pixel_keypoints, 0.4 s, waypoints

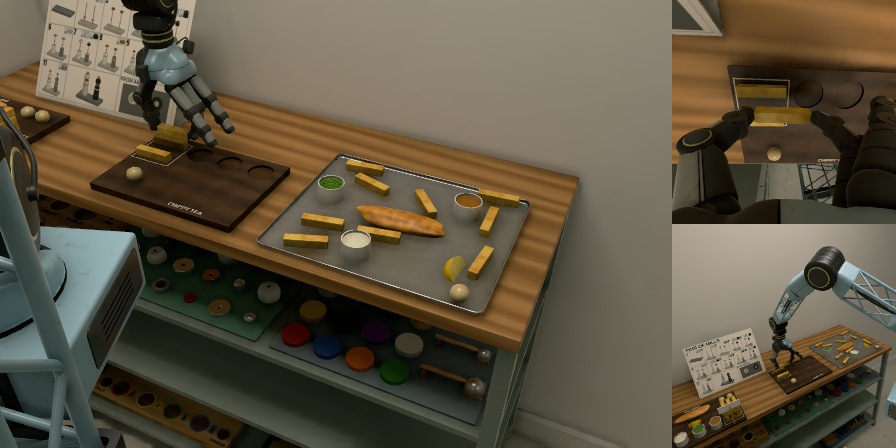R -336 -205 1375, 3 81 58, 90 24 -37, 75, tips 0 -52 176, 30 114 165, 0 46 178, -30 113 166. Camera 1600, 1 -80 -60

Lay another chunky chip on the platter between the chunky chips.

R314281513309356510339366514t500502500i500501500m500497500r500500500
